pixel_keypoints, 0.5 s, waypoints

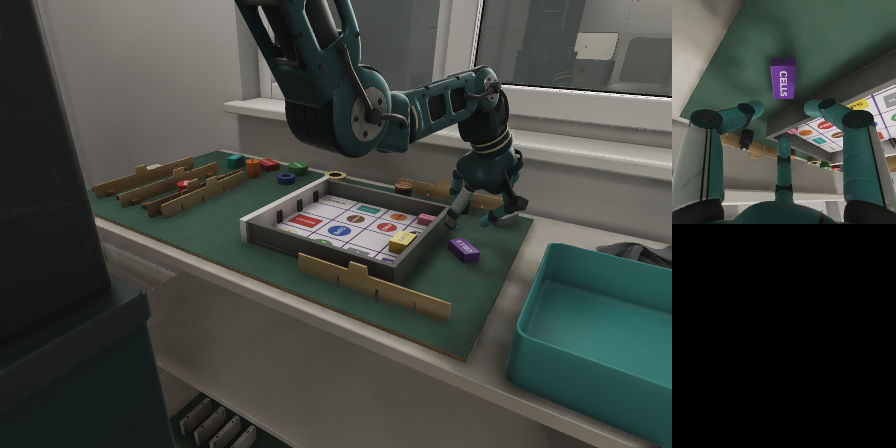R 238 -16 775, -11 67 73, -95 -28 12, 56, tips 0 -36 152, 31 18 152, -32 18 152. Base. Camera 407, 1 -90 -43

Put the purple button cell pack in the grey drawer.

R651422507644503508609489505t500506499i494497499m506497499
